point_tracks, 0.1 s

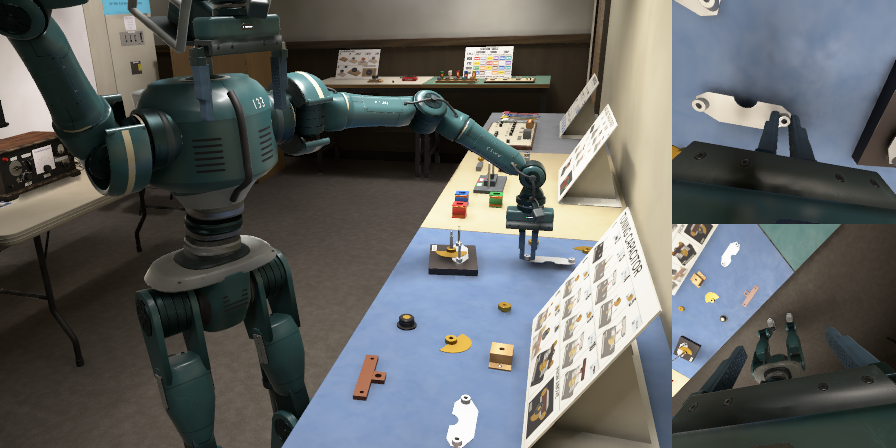R -128 -166 840, 4 94 34, -76 25 -60, 110. L 487 77 1512, 5 95 32, -95 -6 31, 15. Base. Camera 631, -4 -94 -34
0: (235.7, 15.4, 0.799)
1: (281.5, 99.6, 0.879)
2: (203.1, 111.7, 0.801)
10: (529.2, 208.2, 1.474)
11: (519.3, 252.7, 1.518)
12: (533.7, 253.7, 1.507)
base: (0.000, 0.000, 0.000)

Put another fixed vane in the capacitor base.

0: (235.4, 15.4, 0.799)
1: (281.3, 99.5, 0.879)
2: (202.9, 111.6, 0.801)
10: (519.9, 198.3, 1.476)
11: (513.2, 242.9, 1.519)
12: (521.2, 244.0, 1.510)
